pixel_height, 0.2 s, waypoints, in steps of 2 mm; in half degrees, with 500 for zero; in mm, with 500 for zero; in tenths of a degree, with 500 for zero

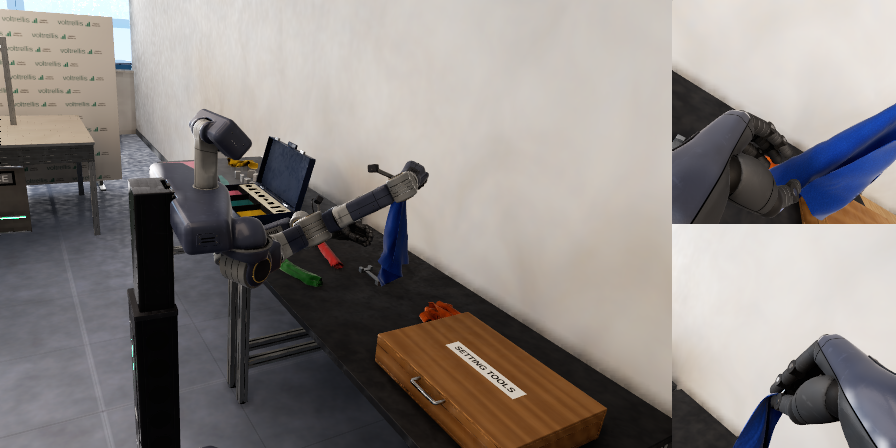R 256 458 1629, 4 65 76, 45 -69 57, 0, tips 14 40 125, 21 51 126, 4 48 126, -13 47 121, -28 48 110. L 158 686 1709, 73 18 -65, -67 2 -74, 26, tips 15 -28 123, 21 -69 125, 4 -70 125, -13 -70 121, -27 -72 109. Base. Camera 1799, 3 35 94, 100 -8 0

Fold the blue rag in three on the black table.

R405182671t503523490i498486494m501493496r500500500l500500500 L367234564497512499499t500502501i500499501m500500501r500500500l500500500 B500500500
